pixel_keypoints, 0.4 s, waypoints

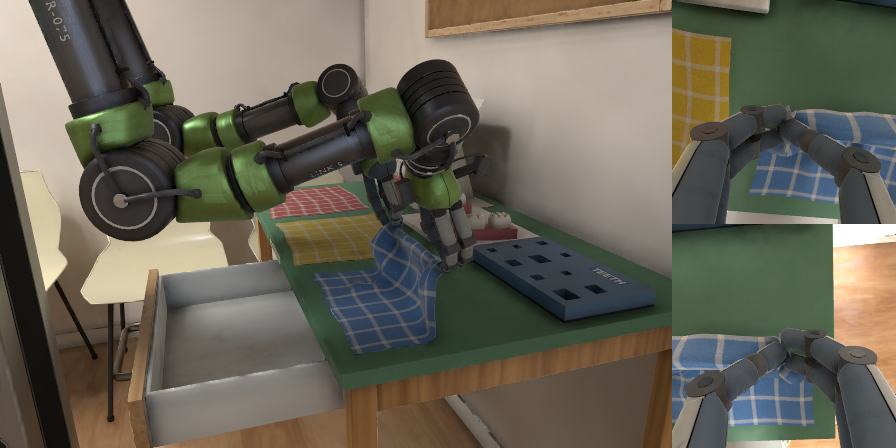R 157 48 718, 30 88 37, 29 28 -91, 0, tips 0 -7 142, 12 6 144, -12 5 145. L 99 -7 906, 30 88 36, 29 28 -92, 0, tips 0 5 142, 12 -6 144, -12 -7 144. Base. Camera 1147, -4 -95 -30

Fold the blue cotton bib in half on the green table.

R568432488591546490598553490t500514493i500488495m500489495 L516396491542493493538489493t500487493i500511495m500510495 B500500500
